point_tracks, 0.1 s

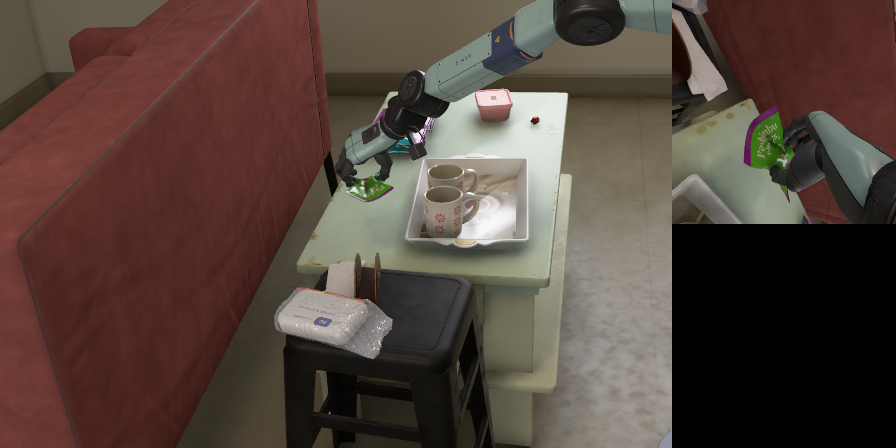R 61 -86 1824, 6 60 80, -99 11 -1, 39, tips 15 21 124, 21 75 125, 4 75 125, -12 70 122, -28 72 109. Camera 1409, -9 -87 -48
0: (363.9, 138.6, 1.729)
1: (380.5, 177.7, 1.825)
2: (351.0, 181.0, 1.824)
3: (0.015, 0.021, 0.124)
4: (0.021, 0.075, 0.125)
5: (0.004, 0.075, 0.125)
6: (-0.012, 0.070, 0.122)
7: (-0.028, 0.072, 0.109)

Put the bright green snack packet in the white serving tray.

0: (363.9, 136.5, 1.726)
1: (380.3, 175.8, 1.822)
2: (351.4, 179.0, 1.822)
3: (0.016, 0.022, 0.124)
4: (0.021, 0.073, 0.125)
5: (0.004, 0.074, 0.125)
